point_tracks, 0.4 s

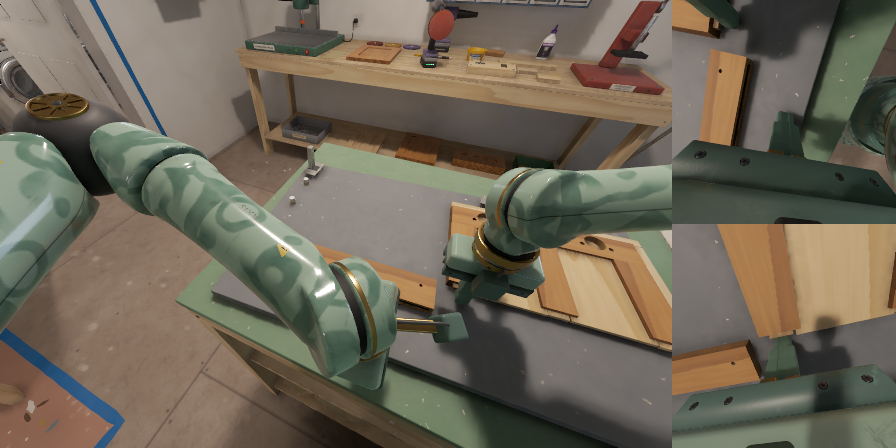R 215 122 416, 1 68 73, 94 25 -23, 0. L 72 169 369, 33 47 82, -29 88 -39, 0. Base. Head 0 47. Camera 418, 0 -69 -73
0: (495.5, 253.4, 0.328)
1: (455.6, 293.2, 0.418)
2: (468.2, 296.9, 0.414)
10: (364.4, 325.0, 0.271)
11: (381.8, 342.6, 0.365)
12: (384.6, 328.5, 0.373)
base: (0.000, 0.000, 0.000)
head: (0.000, 0.813)

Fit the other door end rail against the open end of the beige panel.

0: (494.2, 244.7, 0.337)
1: (455.5, 285.5, 0.428)
2: (467.8, 289.1, 0.423)
10: (364.3, 328.0, 0.280)
11: (380.8, 345.8, 0.373)
12: (383.6, 331.7, 0.382)
